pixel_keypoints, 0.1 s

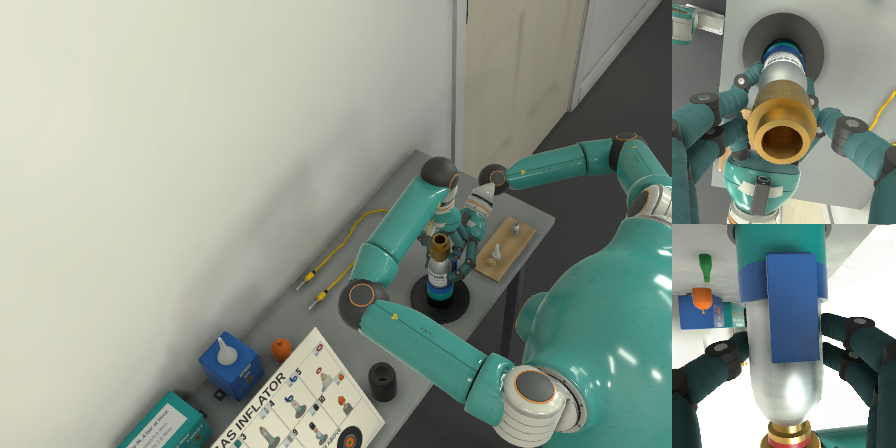R 236 100 1804, -52 85 -5, 78 44 -44, 41, tips 0 -29 145, 12 30 146, -12 29 147. L 221 46 1723, 10 59 80, -88 -31 35, 48, tips 0 33 146, 12 -33 147, -12 -32 147. Base. Camera 1637, -11 -60 -80

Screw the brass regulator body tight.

R631497500595558498612573502t500531487i500473491m500472490 L601480500585532495617530505t500500500i500499500
